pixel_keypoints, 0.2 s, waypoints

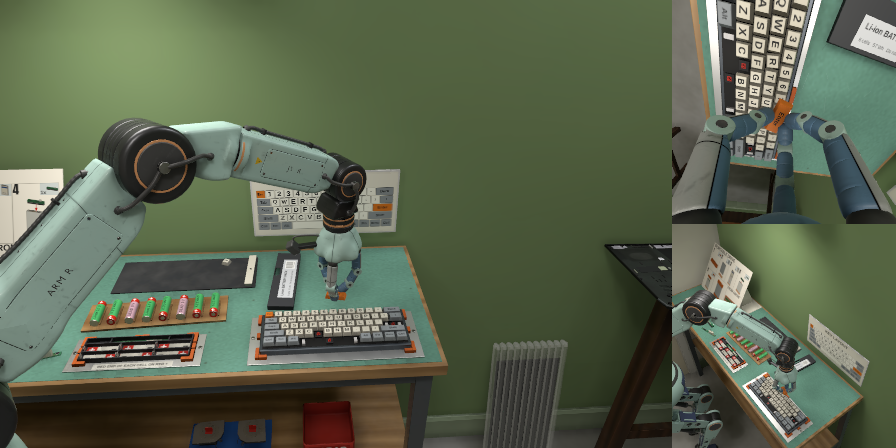R 2 132 1020, -2 86 50, 24 -48 84, 10, tips 0 -21 147, 7 5 146, -7 6 147. Base. Camera 716, 1 -86 -50

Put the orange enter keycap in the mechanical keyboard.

R532530490529609494529599487t500504499i498497498m502497498
